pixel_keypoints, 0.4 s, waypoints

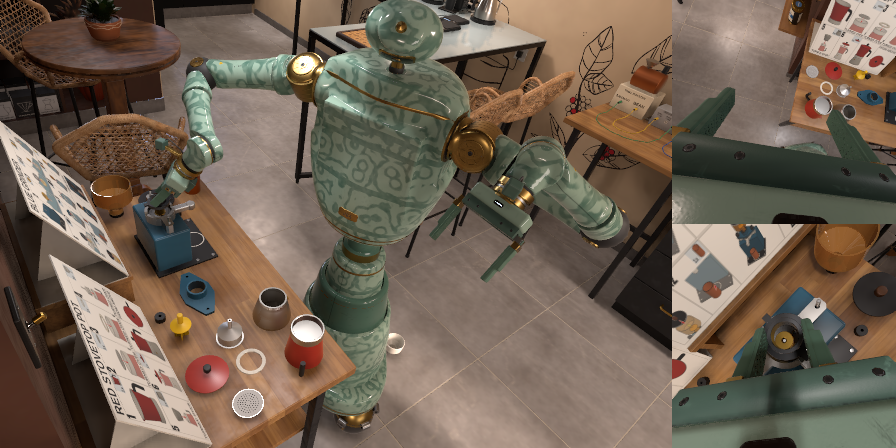R -478 -75 1258, -73 53 44, -2 -65 76, 41. L 224 53 838, -63 77 13, -63 -59 51, 110. Base. Camera 1005, 14 -76 -63

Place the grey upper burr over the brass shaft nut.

R350425503321472506326454500 L668465500 B500500500
